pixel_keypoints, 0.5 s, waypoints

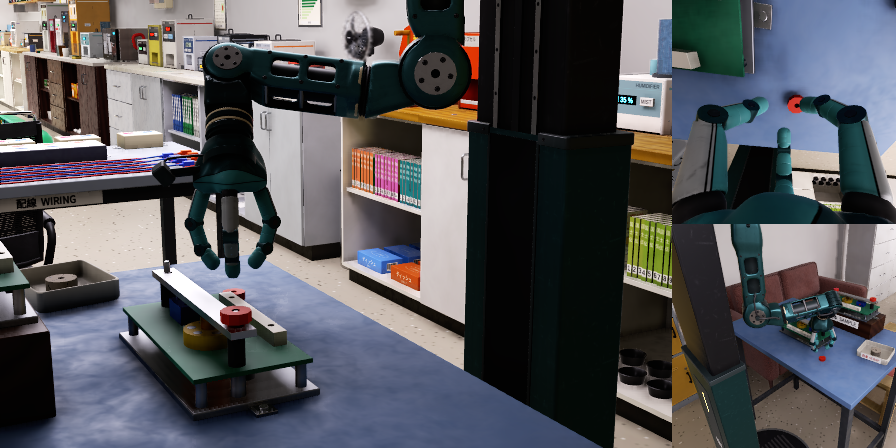R -130 46 1193, 1 98 20, -7 -20 98, 43, tips 0 -30 152, 26 15 152, -26 15 153. Base. Camera 1202, -1 -98 -21

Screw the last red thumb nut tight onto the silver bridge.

R393428520396574521398556520t500500500i500499500m499500499 B500500500
